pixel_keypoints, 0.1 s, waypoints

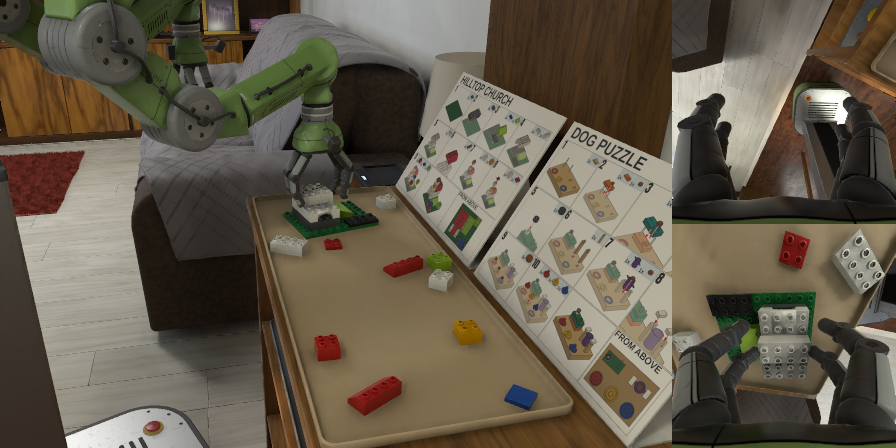R -34 -60 1235, 1 92 40, -90 18 -39, 75, tips 19 -45 146, 18 46 146, -18 37 147, -18 -38 147. L -332 -281 1454, 0 91 41, 56 34 -75, 126, tips 18 74 147, 18 -74 147, -18 -74 147, -18 74 147. Base. Camera 523, 0 -91 -41

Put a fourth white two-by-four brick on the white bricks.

R481366501502449499461460501t500500500i500500500m500516500r500485499 L352240500 B500500500
